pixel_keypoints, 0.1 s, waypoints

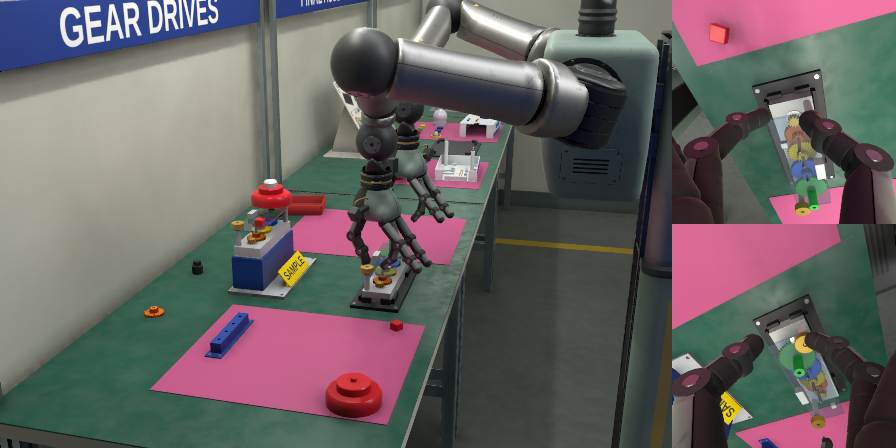R 150 -25 1690, 1 95 31, 80 18 -58, 34, tips 0 -27 145, 23 100 131, 0 25 147, -23 102 129. L 76 68 1482, 1 95 32, -82 -18 54, 24, tips 0 22 144, 23 -103 129, 0 -19 146, -23 -99 132. Base. Camera 642, -1 -95 -32

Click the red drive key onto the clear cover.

R565389541555462539572468542t500500499i500503498m500500499r500499500 L553503469542589472563599468t500502500i500500500m500497501r500496496 B500500500
